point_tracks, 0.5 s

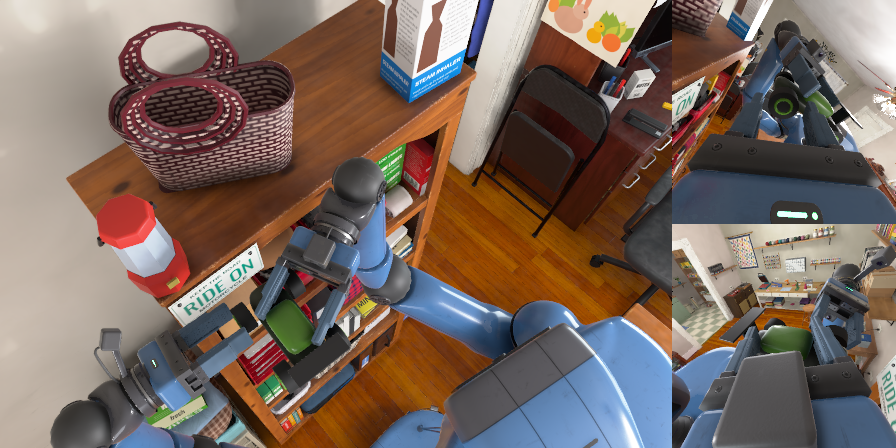R -60 131 716, -42 85 -30, -91 -38 20, 73. L -146 143 751, 79 -54 30, 54 38 -75, 57. Camera 2627, -2 -48 -87
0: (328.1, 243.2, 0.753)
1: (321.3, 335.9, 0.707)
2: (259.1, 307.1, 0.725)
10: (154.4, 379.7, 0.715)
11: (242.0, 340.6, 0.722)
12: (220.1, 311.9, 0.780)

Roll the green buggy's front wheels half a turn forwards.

0: (328.6, 242.8, 0.753)
1: (318.5, 333.9, 0.708)
2: (262.6, 308.0, 0.724)
10: (164.2, 373.3, 0.720)
11: (251.1, 334.5, 0.726)
12: (228.7, 306.4, 0.784)
